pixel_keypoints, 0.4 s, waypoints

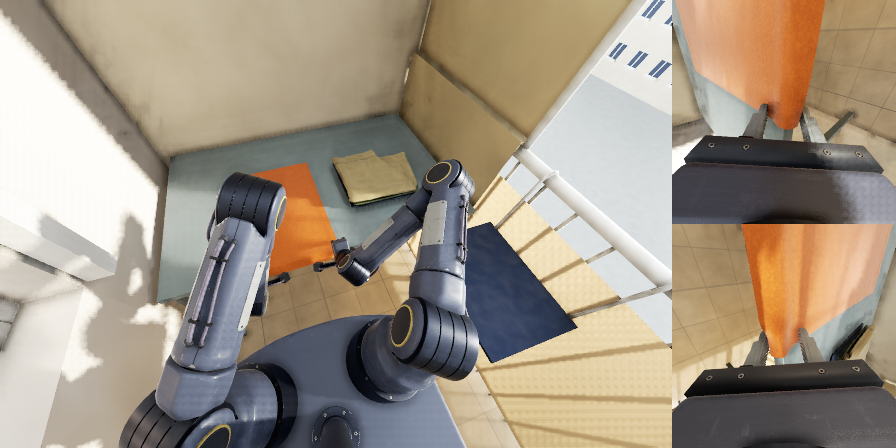R 1 90 863, -21 -14 97, -23 -96 -19, 42. L -257 160 815, -22 -14 97, 22 96 19, 45. Base. Camera 1542, 0 -56 -83

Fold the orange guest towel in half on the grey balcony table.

R510552481501546482499529486 L418593478425581479420562484 B500500500
